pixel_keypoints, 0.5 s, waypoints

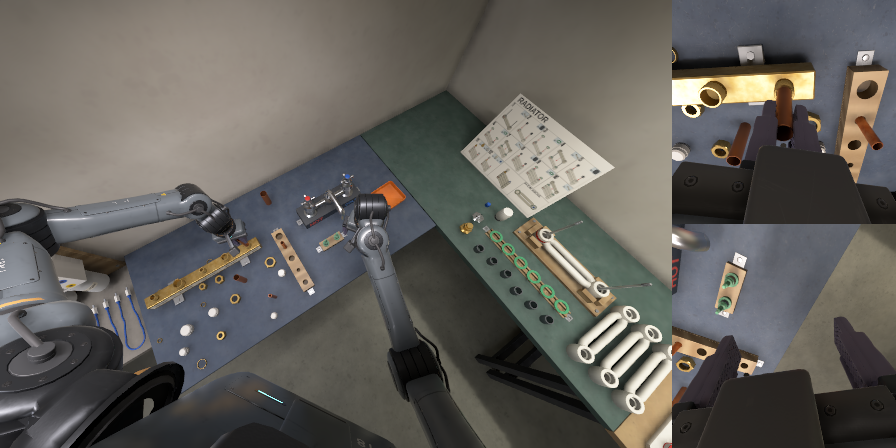R 82 38 749, 0 36 93, 93 35 -14, 94. L -349 59 850, 0 36 93, 95 -29 12, 17. Base. Head 22 69. Camera 943, 0 -36 -93

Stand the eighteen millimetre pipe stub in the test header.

R529495500 L392508512409522509403525512 B500500500 E505499
